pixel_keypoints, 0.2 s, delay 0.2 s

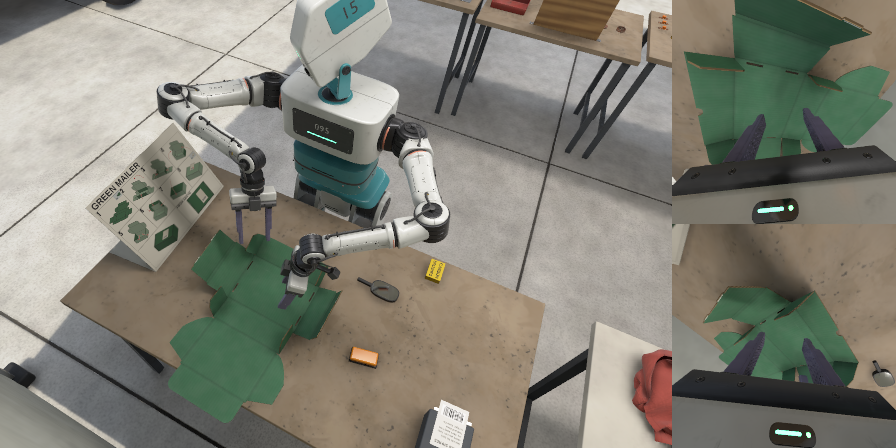R -252 42 1271, -8 84 54, 95 -10 29, 70. L -150 202 1204, -36 55 76, -8 79 -61, 70. Base. Camera 1220, 4 -60 -80

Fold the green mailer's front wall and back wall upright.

R448466519441524511462504532 L457590554441625560456591554 B500500500
